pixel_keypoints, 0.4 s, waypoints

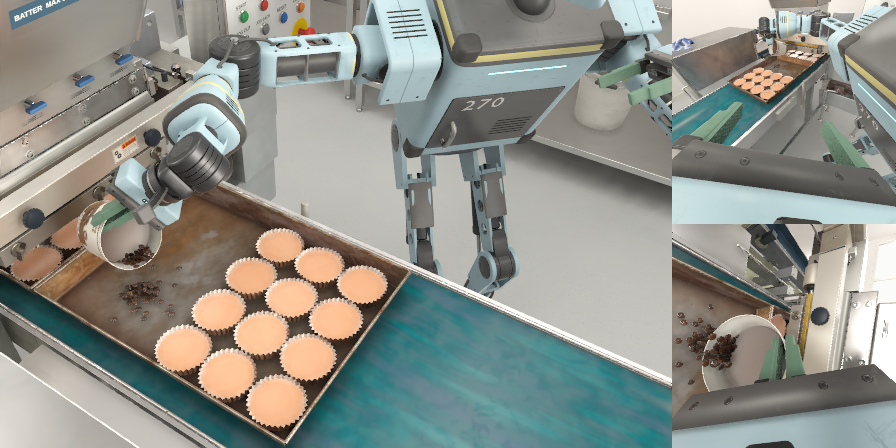R -379 -4 1021, -83 42 37, -56 -57 -60, 7. L 493 -235 1089, -93 36 12, -4 -42 90, 110. Camera 890, 2 -73 -68

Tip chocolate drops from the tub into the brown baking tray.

R313414486275492483264481491 L848257500
